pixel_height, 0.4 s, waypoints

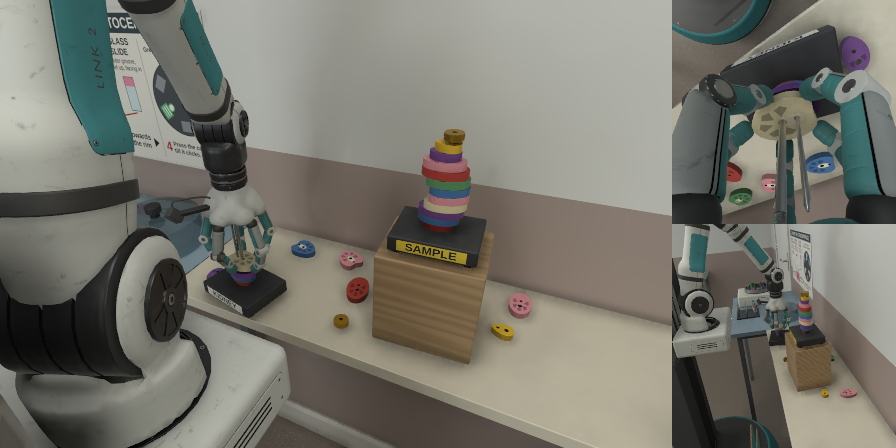R -188 436 617, -1 100 -1, 39 2 92, 49, tips 0 -29 146, 34 -12 147, 21 30 147, -17 25 146, -36 -12 146. Camera 523, -2 51 86, 100 3 0

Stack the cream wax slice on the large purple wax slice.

R238237129500500500519t500488500i507498500m505507500r493507500l491498500
